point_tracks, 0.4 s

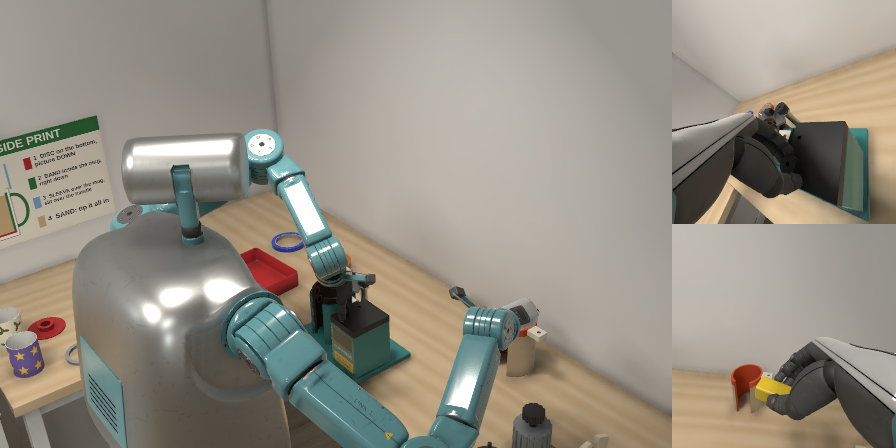R 324 194 1571, -8 37 93, 90 -37 23, 19, tips 16 29 124, 21 63 125, 4 63 125. L 16 188 1798, 5 88 47, -8 47 -88, 27, tips 14 -25 125, 24 -67 126, 6 -66 126. Base. Camera 1172, -5 -88 -47
0: (522.7, 307.0, 1.460)
1: (495.7, 328.3, 1.567)
2: (513.1, 320.3, 1.576)
3: (0.016, 0.029, 0.124)
4: (0.021, 0.063, 0.125)
5: (0.004, 0.063, 0.125)
10: (339.7, 261.6, 1.742)
11: (341.6, 314.7, 1.778)
12: (343.2, 302.7, 1.819)
13: (0.014, -0.025, 0.125)
14: (0.024, -0.067, 0.126)
15: (0.006, -0.066, 0.126)
base: (0.000, 0.000, 0.000)

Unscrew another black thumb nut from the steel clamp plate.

0: (522.7, 306.9, 1.460)
1: (499.1, 326.6, 1.569)
2: (509.7, 321.7, 1.574)
3: (0.016, 0.045, 0.119)
4: (0.020, 0.053, 0.122)
5: (0.005, 0.056, 0.123)
10: (339.4, 258.1, 1.738)
11: (341.2, 312.5, 1.771)
12: (343.0, 298.3, 1.819)
13: (0.015, -0.021, 0.125)
14: (0.024, -0.073, 0.126)
15: (0.006, -0.073, 0.126)
